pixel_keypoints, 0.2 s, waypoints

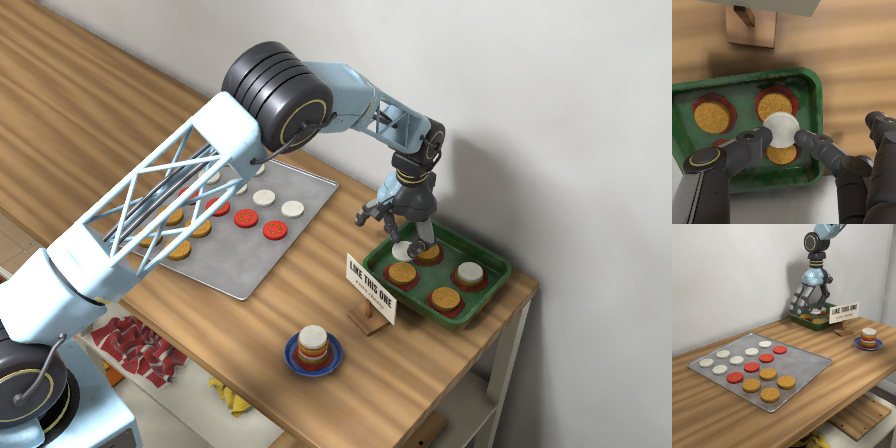R 140 35 1732, -2 70 71, -64 -55 53, 26, tips 0 -26 176, 30 103 172, 0 23 178, -30 104 172. Base. Camera 2195, 1 -71 -70

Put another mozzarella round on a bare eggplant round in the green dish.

R592485484592555486581542482t500502500i500500500m500495499r500500500 B500500500
